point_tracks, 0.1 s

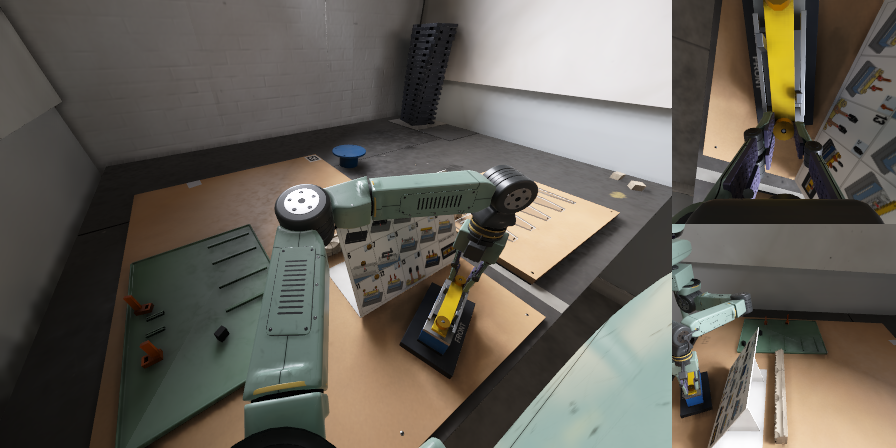R 309 131 564, 1 79 61, -77 -38 51, 24. Base. Camera 577, 0 -79 -62
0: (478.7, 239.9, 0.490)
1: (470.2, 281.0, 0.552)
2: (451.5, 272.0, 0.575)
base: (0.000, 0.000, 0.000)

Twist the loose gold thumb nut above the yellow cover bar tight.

0: (477.9, 240.0, 0.490)
1: (465.4, 281.5, 0.551)
2: (455.0, 271.5, 0.576)
